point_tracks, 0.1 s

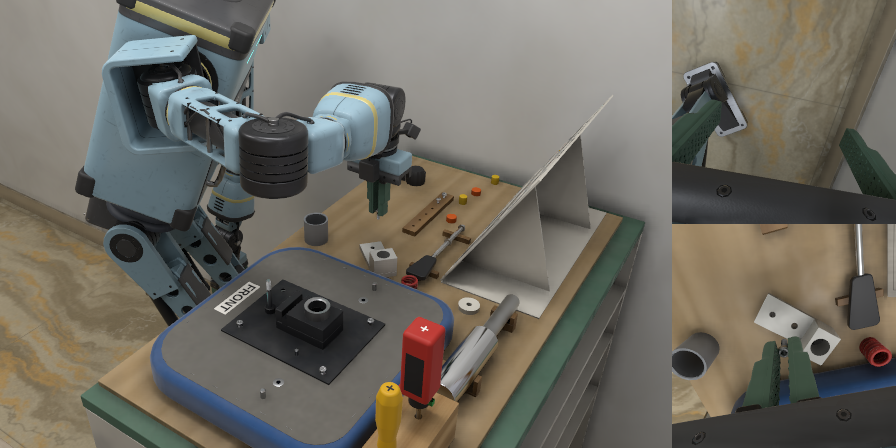R 80 -32 1318, 1 84 54, 82 30 -49, 9. L -319 201 2113, -3 79 61, 56 -49 67, 110. Base. Camera 1648, 0 -84 -54
0: (378.5, 149.2, 1.253)
1: (370.7, 203.9, 1.325)
2: (384.0, 208.3, 1.311)
10: (227.6, 259.3, 2.039)
11: (243.8, 277.5, 2.156)
12: (215.6, 301.3, 2.069)
base: (0.000, 0.000, 0.000)

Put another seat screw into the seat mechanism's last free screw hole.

0: (361.3, 158.5, 1.217)
1: (355.8, 215.0, 1.286)
2: (365.2, 218.3, 1.276)
10: (227.6, 259.2, 2.040)
11: (243.8, 277.4, 2.157)
12: (215.6, 301.2, 2.070)
